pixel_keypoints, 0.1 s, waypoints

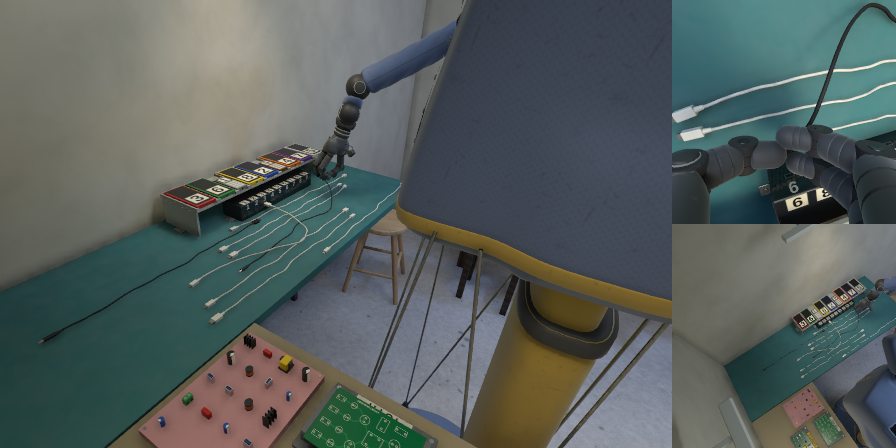R -42 -181 1459, -34 83 43, -68 10 -73, 0, tips 0 -9 154, 15 2 157, -15 13 167. Base. Camera 629, 5 -87 -49

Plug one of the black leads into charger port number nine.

R505392481499434487495434491t500499504i500502502m500487491 B500500499
